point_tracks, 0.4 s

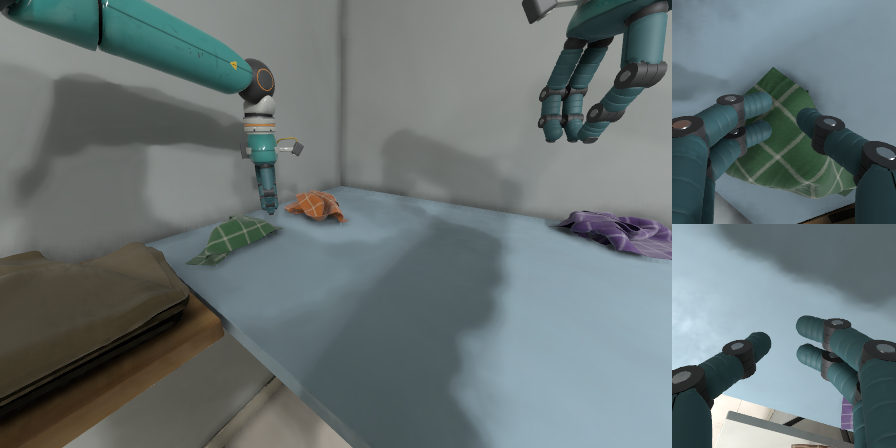R 275 -110 254, 1 93 38, 19 -37 91, 18, tips 0 -18 145, 12 17 147, -12 17 147. L -147 -43 500, 1 93 37, 32 35 -88, 17, tips 0 18 146, 12 -17 146, -12 -17 146. Base. Head 10 22. Camera 173, 0 -93 -38
0: (628.3, -14.3, 0.209)
1: (591.5, 125.4, 0.237)
2: (564.9, 126.2, 0.271)
3: (0.000, -0.018, 0.145)
4: (0.012, 0.017, 0.147)
5: (-0.012, 0.017, 0.147)
10: (261.8, 147.1, 0.455)
11: (269.5, 206.2, 0.483)
12: (268.5, 201.6, 0.516)
13: (0.000, 0.018, 0.146)
14: (0.012, -0.017, 0.146)
15: (-0.012, -0.017, 0.146)
base: (0.000, 0.000, 0.000)
head: (0.174, 0.385)

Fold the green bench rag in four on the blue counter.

0: (632.6, -14.2, 0.207)
1: (595.3, 126.4, 0.235)
2: (568.1, 127.1, 0.270)
3: (0.000, -0.019, 0.145)
10: (261.9, 147.9, 0.457)
11: (269.6, 206.7, 0.486)
12: (268.5, 201.9, 0.519)
13: (0.000, 0.018, 0.145)
14: (0.012, -0.017, 0.147)
